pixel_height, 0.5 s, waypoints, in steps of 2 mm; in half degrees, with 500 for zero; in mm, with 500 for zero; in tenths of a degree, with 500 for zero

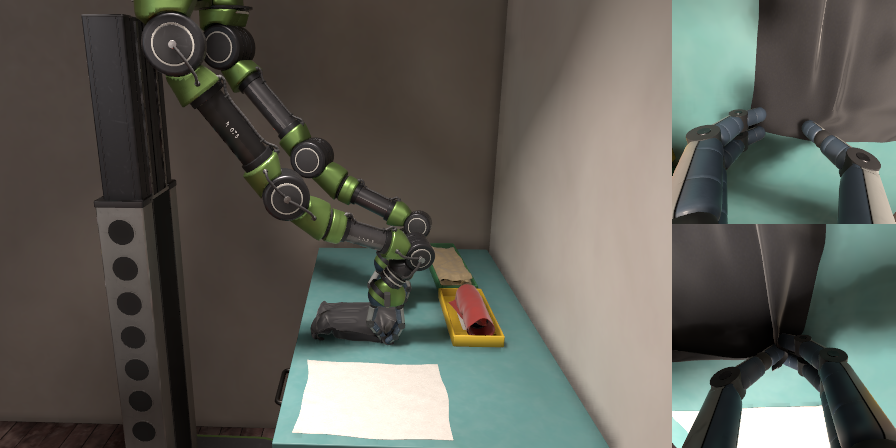R 123 674 1285, 2 100 0, 100 -2 -5, 0, tips 0 -8 145, 12 2 146, -12 4 146. L 147 669 1493, -1 100 0, -100 -1 6, 40, tips 0 29 146, 12 -28 146, -12 -28 146. Base. Camera 1491, 0 28 96, 100 1 0

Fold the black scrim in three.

R386336408500501500500t500523487i500482490m500483491 L388301409500500500501t500500499i500500500m500500500 B500500500
